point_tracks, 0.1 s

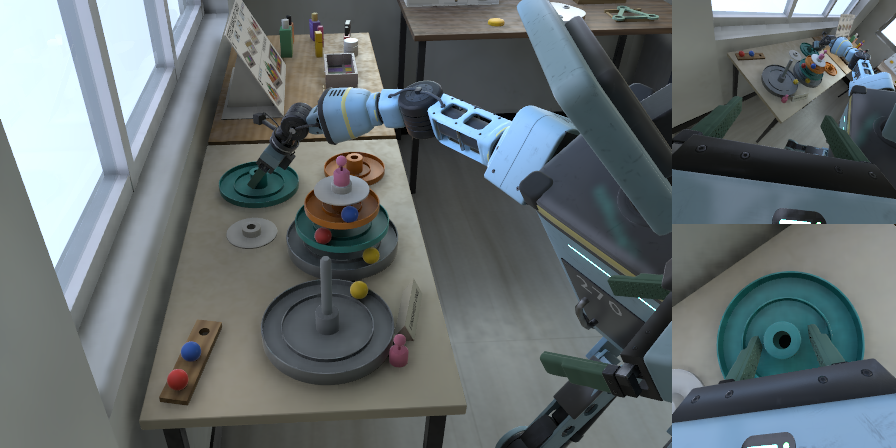R -198 -123 1611, -53 57 63, 31 -56 76, 64. L 247 96 609, -50 2 87, 71 -56 42, 110. Base. Camera 1649, -1 -81 -58
0: (279.7, 144.8, 1.535)
1: (250.9, 183.6, 1.579)
2: (264.3, 166.9, 1.643)
10: (716.7, 340.0, 0.505)
11: (624.8, 282.3, 0.636)
12: (551.9, 366.4, 0.581)
base: (0.000, 0.000, 0.000)

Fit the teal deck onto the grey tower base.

0: (279.7, 144.9, 1.535)
1: (254.2, 179.5, 1.594)
2: (261.2, 170.7, 1.628)
10: (716.7, 339.9, 0.505)
11: (624.8, 282.3, 0.637)
12: (551.9, 366.4, 0.582)
